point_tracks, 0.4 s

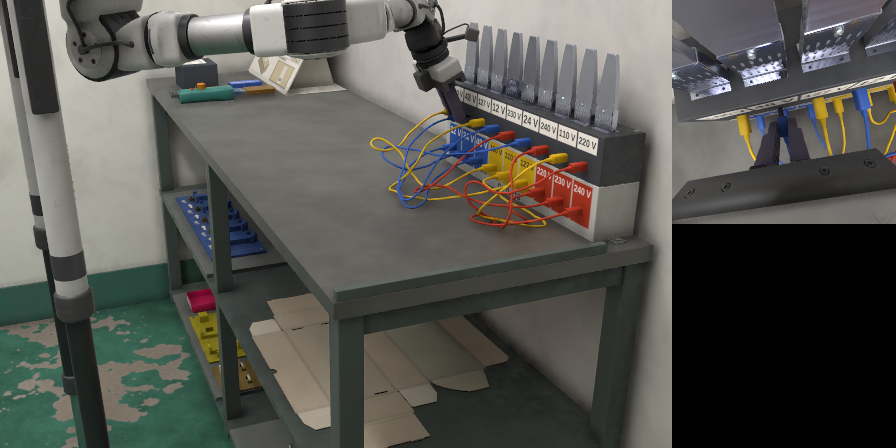R 235 -216 1560, 42 78 46, 35 33 -88, 13. Base. Camera 489, -1 -93 -36
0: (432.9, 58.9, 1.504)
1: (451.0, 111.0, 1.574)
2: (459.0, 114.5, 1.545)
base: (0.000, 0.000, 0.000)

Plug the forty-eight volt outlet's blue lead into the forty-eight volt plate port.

0: (440.3, 58.6, 1.509)
1: (459.6, 111.0, 1.574)
2: (464.6, 113.2, 1.557)
